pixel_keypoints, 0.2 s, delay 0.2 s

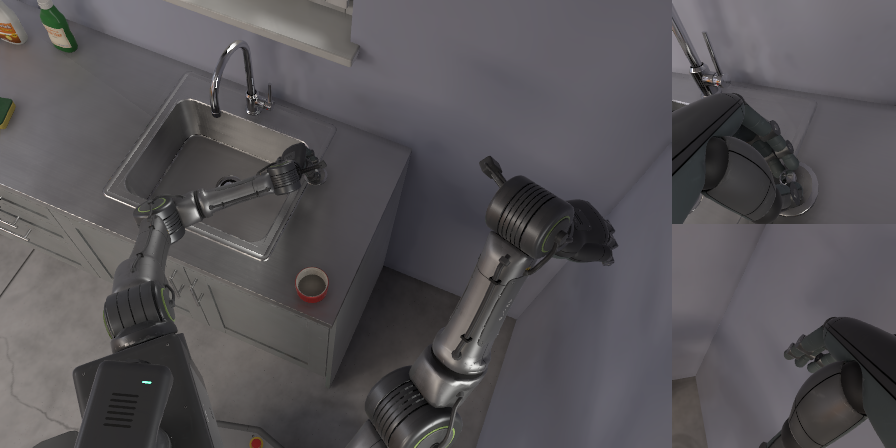R 311 40 965, -4 46 89, 93 -31 20, 114, tips 18 -13 147, 25 124 148, 5 125 149, -15 125 145, -33 123 122. L -61 -156 1882, 40 30 87, 27 86 -43, 13, tips 19 -37 147, 28 -67 148, 7 -68 150, -12 -50 67, -26 -50 61. Camera 2580, 3 -45 -89

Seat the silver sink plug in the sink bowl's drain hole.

R736483499668562500745519499 L423397489443422493441414490t500483495i499506498m499512495r500499500l501501500
